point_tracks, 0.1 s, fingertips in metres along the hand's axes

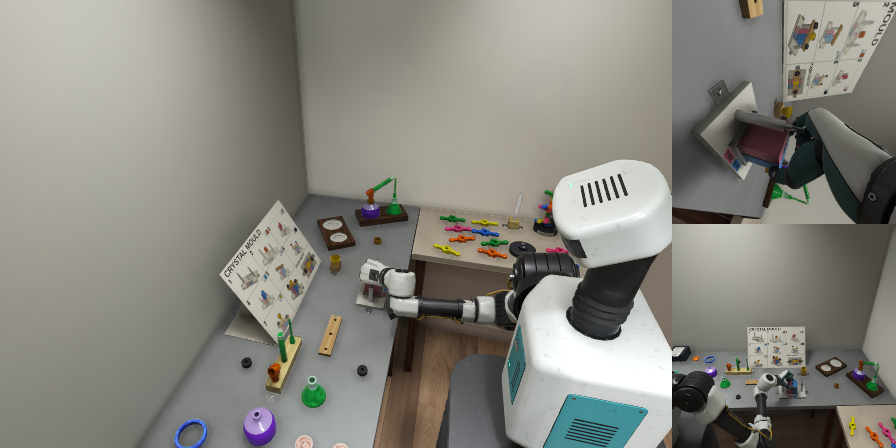R 134 174 1332, 24 2 97, -96 -13 24, 31, tips 15 15 124, 15 77 126, 6 45 63, -10 43 56, -22 42 51. Base. Camera 974, -3 -83 -56
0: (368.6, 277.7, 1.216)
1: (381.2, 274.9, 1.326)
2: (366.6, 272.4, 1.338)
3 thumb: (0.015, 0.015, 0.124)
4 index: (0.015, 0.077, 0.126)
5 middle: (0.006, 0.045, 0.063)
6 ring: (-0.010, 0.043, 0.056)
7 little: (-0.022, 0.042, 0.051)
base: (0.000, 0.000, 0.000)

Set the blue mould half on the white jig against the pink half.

0: (368.4, 277.8, 1.216)
1: (379.0, 274.6, 1.328)
2: (368.7, 272.9, 1.337)
3 thumb: (0.016, 0.024, 0.123)
4 index: (0.016, 0.068, 0.125)
6 ring: (-0.011, 0.043, 0.055)
7 little: (-0.021, 0.042, 0.051)
